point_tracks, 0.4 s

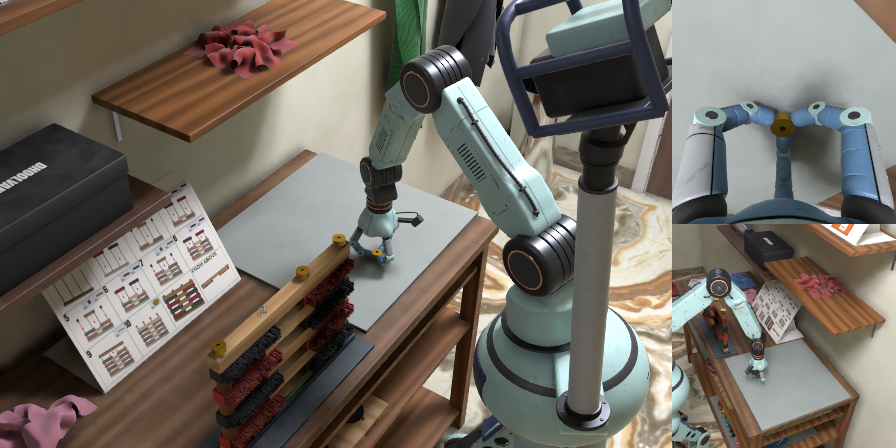R 98 79 1970, 0 79 61, -57 50 -65, 20, tips 0 -19 132, 15 9 132, -16 9 132. Base. Camera 1289, -1 -79 -61
0: (377.8, 216.0, 1.896)
1: (380.4, 251.6, 1.983)
2: (371.4, 260.5, 1.957)
3: (0.000, -0.019, 0.132)
4: (0.015, 0.009, 0.132)
5: (-0.016, 0.009, 0.132)
base: (0.000, 0.000, 0.000)

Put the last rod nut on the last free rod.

0: (370.8, 200.3, 1.834)
1: (371.5, 239.0, 1.917)
2: (367.2, 245.3, 1.899)
3: (0.000, -0.015, 0.129)
4: (0.008, 0.006, 0.129)
5: (-0.009, 0.005, 0.128)
